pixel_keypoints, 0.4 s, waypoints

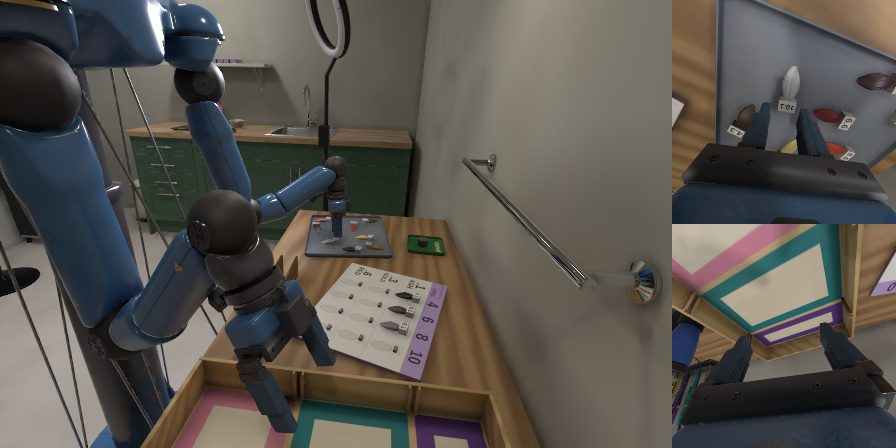R -38 200 422, 40 90 19, 40 -35 85, 94. L 3 24 1184, 2 92 40, -12 -40 91, 38. Base. Camera 540, 2 -92 -39

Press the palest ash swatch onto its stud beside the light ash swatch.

R426615499 L499460503498504504501514504 B500500500
